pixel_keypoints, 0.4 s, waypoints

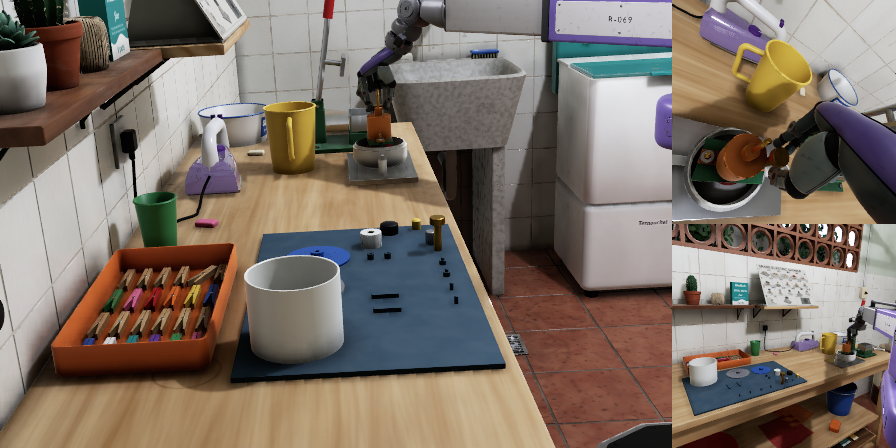R 96 -275 1954, 13 95 29, -91 0 41, 23, tips 13 28 122, 25 66 123, 6 66 123, -8 31 75, -17 31 66. Base. Camera 513, -6 -95 -32

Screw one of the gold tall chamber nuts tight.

R535243497545319507536322493t501507500i499493499m500496500r499500503l499501505
